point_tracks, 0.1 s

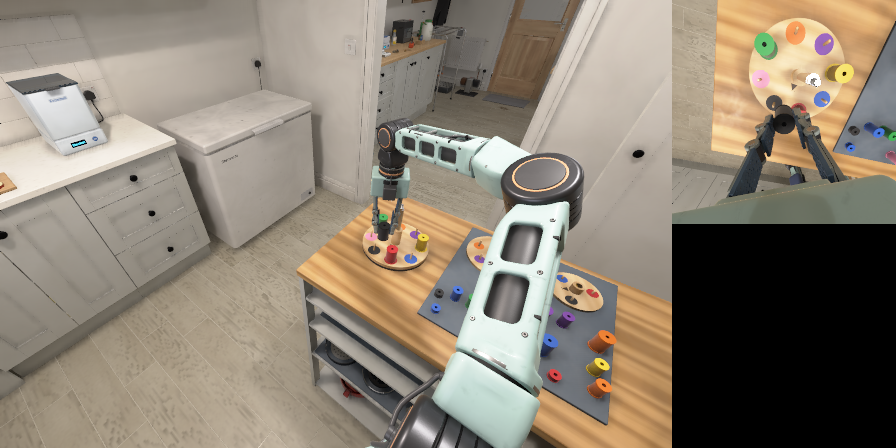R 142 7 866, 1 76 65, 99 9 -12, 32. Base. Camera 1582, 0 -76 -65
0: (387.6, 191.2, 0.788)
1: (374.5, 224.5, 0.869)
2: (392.4, 226.0, 0.863)
base: (0.000, 0.000, 0.000)

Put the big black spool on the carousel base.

0: (379.6, 193.6, 0.804)
1: (368.3, 225.9, 0.885)
2: (384.0, 227.2, 0.880)
